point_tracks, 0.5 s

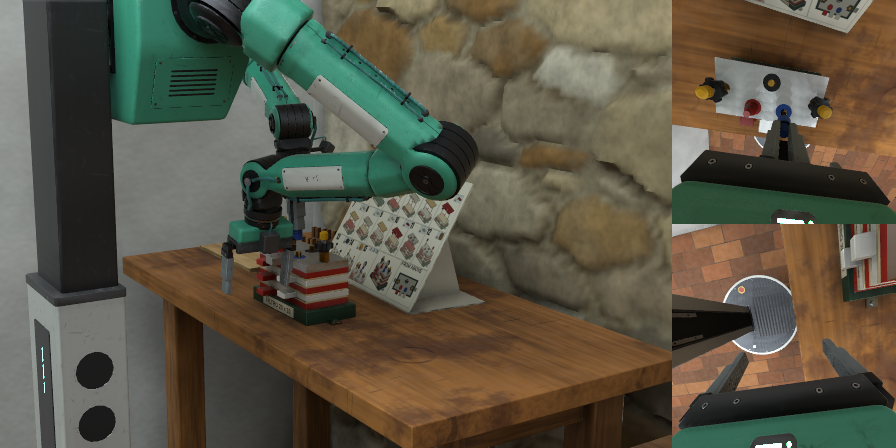R -148 109 1897, -11 93 36, 85 -10 52, 110. L -80 -2 2088, 4 97 24, 52 18 -83, 12. Base. Camera 1457, 0 -98 -21
0: (260.7, 221.6, 1.854)
1: (223.6, 286.1, 1.863)
2: (285.7, 277.1, 1.931)
10: (292.7, 164.3, 2.059)
11: (299.7, 223.5, 2.075)
12: (291.9, 220.6, 2.101)
base: (0.000, 0.000, 0.000)

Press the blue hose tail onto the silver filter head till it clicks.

0: (260.5, 221.5, 1.854)
1: (223.3, 286.0, 1.863)
2: (285.6, 277.0, 1.931)
10: (285.1, 178.5, 2.056)
11: (296.6, 235.5, 2.084)
12: (291.8, 233.6, 2.101)
